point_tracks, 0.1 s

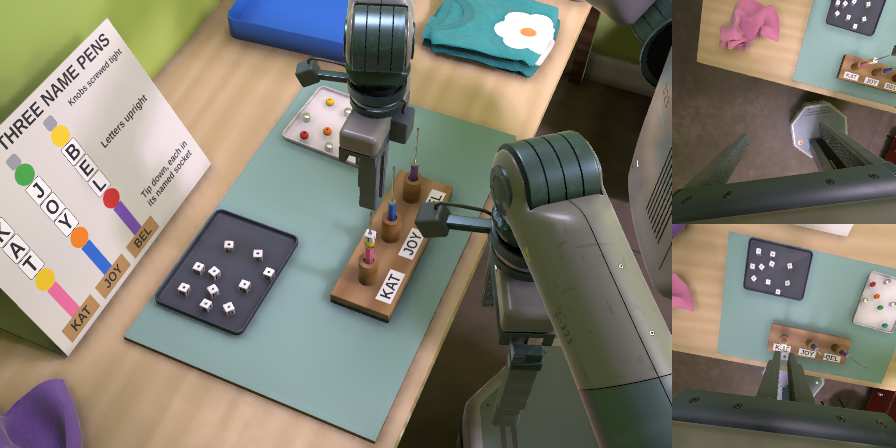R 48 -41 1172, 0 64 77, 37 -71 59, 14. L 166 131 887, 0 64 77, 3 -77 64, 128. Base. Camera 1098, 0 -64 -77
0: (374.0, 128.0, 1.080)
1: (366.6, 201.5, 1.162)
2: (375.3, 184.1, 1.182)
10: (517.0, 283.2, 0.795)
11: (492.5, 292.5, 0.934)
12: (505.1, 419.0, 0.840)
base: (0.000, 0.000, 0.000)

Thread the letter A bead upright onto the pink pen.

0: (376.1, 131.9, 1.084)
1: (369.0, 204.2, 1.167)
2: (376.9, 188.3, 1.185)
10: (517.2, 283.1, 0.795)
11: (492.7, 292.6, 0.934)
12: (505.2, 419.0, 0.840)
